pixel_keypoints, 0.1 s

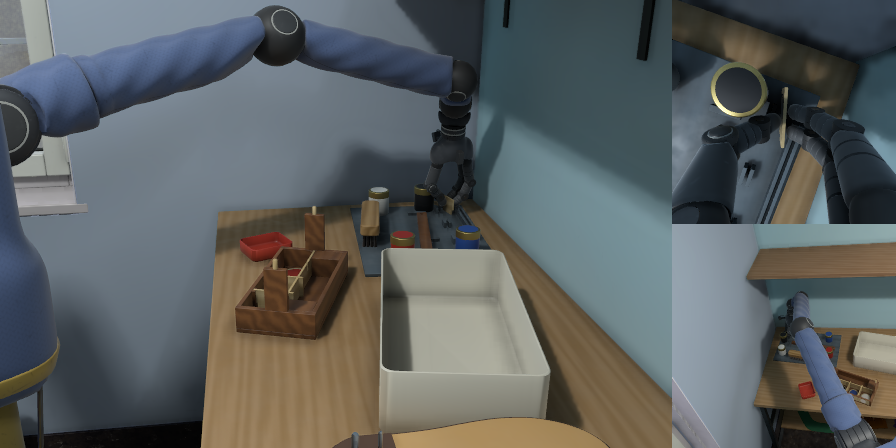R 287 -67 1830, 2 84 55, 94 -20 28, 8, tips 0 -16 176, 15 15 178, -15 15 178. Base. Camera 616, -1 -94 -34

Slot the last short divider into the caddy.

R613400501607462501614460500t500503500i500495500m500496500 B500500500
